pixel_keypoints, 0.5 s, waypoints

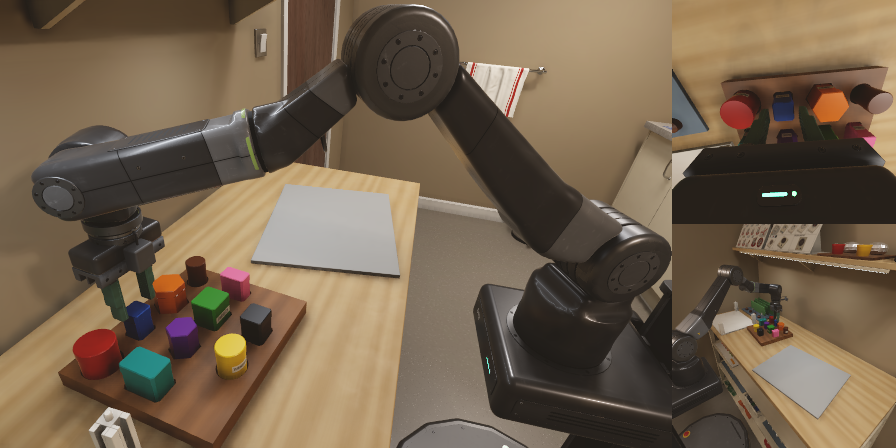R -308 117 562, -8 86 50, 35 -45 83, 42. Camera 497, 8 -86 -50

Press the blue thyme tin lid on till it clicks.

R281511497289622518306602476
